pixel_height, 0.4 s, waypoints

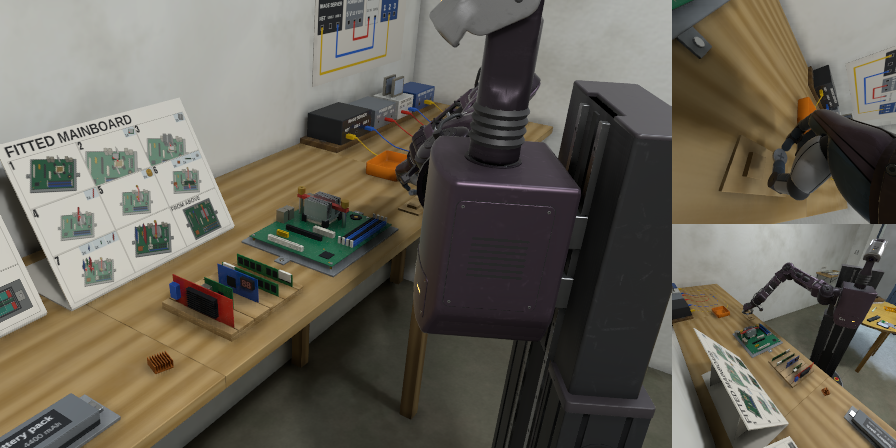R 218 614 1470, 33 91 25, -56 -3 83, 8, tips 15 24 91, 15 51 92, 5 38 53, -8 35 48, -18 35 43. Base. Camera 651, 2 43 90, 100 -5 0

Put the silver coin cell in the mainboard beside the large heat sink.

R385197042492536523492t501508496i502491496m500500500r499501500l501499501 B500500500
